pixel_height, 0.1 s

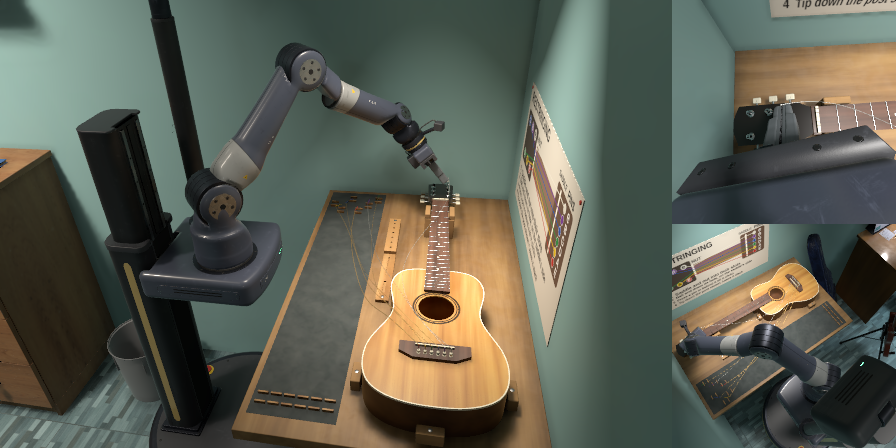R 278 689 1300, 61 78 -15, -2 -18 -98, 1. Base. Camera 816, -2 54 84, 100 4 0

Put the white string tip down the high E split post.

R444179124500500500499 B500500500
